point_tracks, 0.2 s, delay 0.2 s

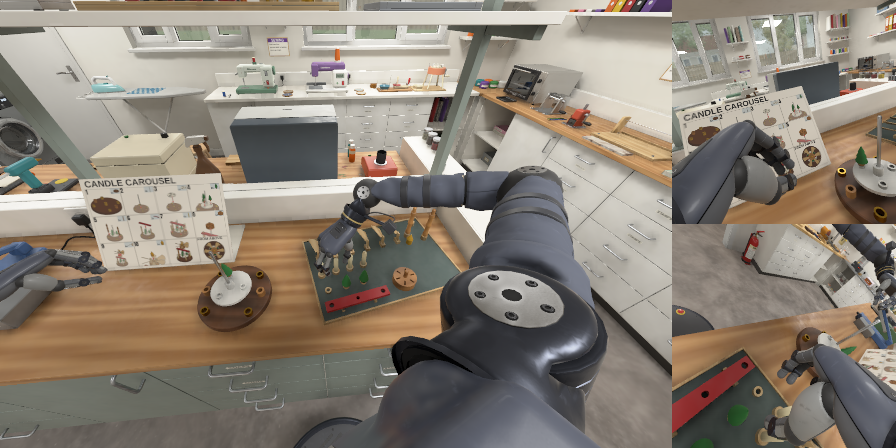R 0 116 643, -1 73 68, -81 39 -44, 49, tips 15 15 124, 24 79 125, 6 79 125, -10 41 66, -22 39 60. L -534 112 504, 53 33 78, 0 92 -39, 5, tips 15 -37 125, 21 -57 126, 4 -57 126, -12 -57 122, -28 -60 109. Base. Head -41 43. Camera 638, 0 -73 -68
0: (335.8, 234.4, 0.561)
1: (344.7, 258.4, 0.658)
2: (325.0, 269.9, 0.628)
3: (0.015, 0.015, 0.124)
4: (0.024, 0.079, 0.125)
5: (0.006, 0.079, 0.125)
6: (-0.010, 0.041, 0.066)
7: (-0.022, 0.039, 0.060)
10: (4.8, 263.0, 0.411)
11: (92.3, 279.3, 0.499)
12: (97.0, 268.1, 0.509)
13: (0.015, -0.037, 0.125)
14: (0.021, -0.057, 0.126)
15: (0.004, -0.057, 0.126)
16: (-0.012, -0.057, 0.122)
17: (-0.028, -0.060, 0.109)
base: (0.000, 0.000, 0.000)
head: (-0.723, 0.750)

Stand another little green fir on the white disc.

0: (347.4, 242.6, 0.573)
1: (355.2, 265.0, 0.669)
2: (336.3, 276.5, 0.640)
6: (-0.010, 0.041, 0.067)
7: (-0.021, 0.039, 0.060)
10: (4.8, 263.0, 0.411)
11: (92.2, 279.4, 0.500)
12: (96.9, 268.0, 0.510)
13: (0.015, -0.036, 0.125)
17: (-0.028, -0.059, 0.109)
head: (-0.721, 0.751)
